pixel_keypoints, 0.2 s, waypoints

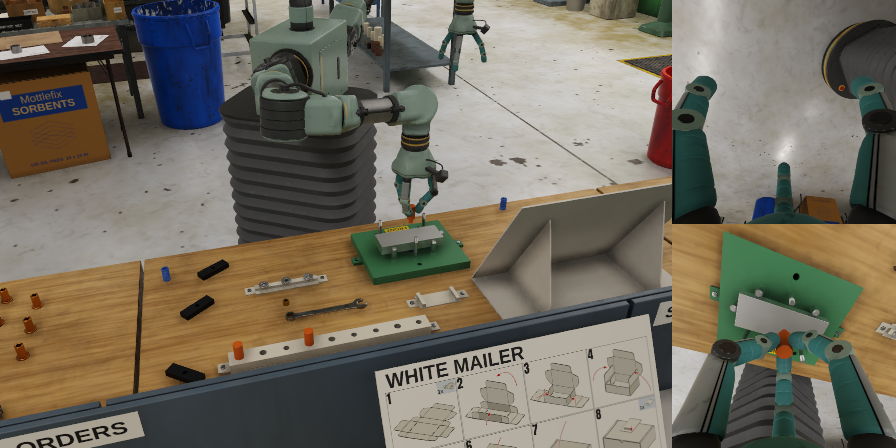R 170 -37 1317, 2 86 52, -100 5 -3, 13, tips 0 -14 146, 12 7 146, -13 8 146. L 410 -540 1937, 3 85 52, -35 49 -80, 142, tips 0 82 147, 71 -41 147, -71 -41 147. Base. Camera 788, -3 -86 -52

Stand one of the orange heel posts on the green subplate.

R583380536584451533576451535t500509496i487493493m513494493 L625199500618265500626245500 B500500500
